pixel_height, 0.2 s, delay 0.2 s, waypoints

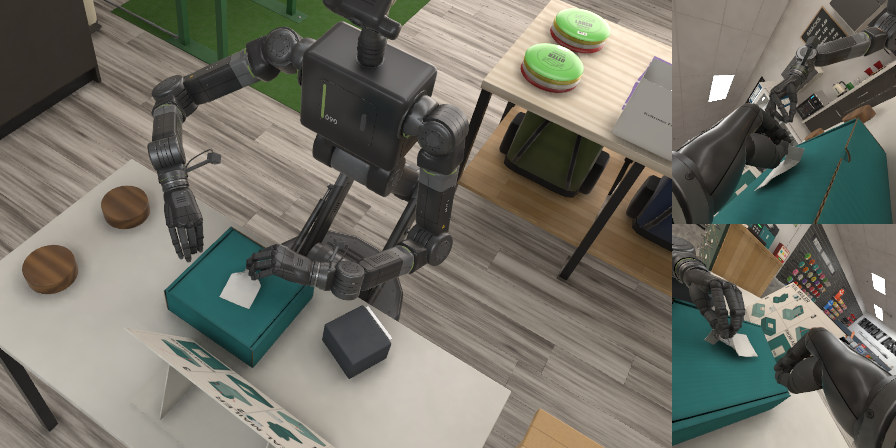R -194 1207 873, 15 91 -38, 34 -41 -85, 0, tips 14 39 124, 21 48 125, 4 50 124, -12 85 121, -27 86 109. L -63 1254 867, -83 55 11, 54 84 -7, 0, tips 13 -49 120, 18 -58 127, 3 -55 126, -12 -48 121, -28 -49 109. Base. Camera 1378, 8 78 62, 99 -10 0

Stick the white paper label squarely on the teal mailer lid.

R195247169500499499500t501504499i501502500m500500500r500500500l500501500 L252267108501500498500t503491496i502516495m501507497r500501500l500500500 B500500500
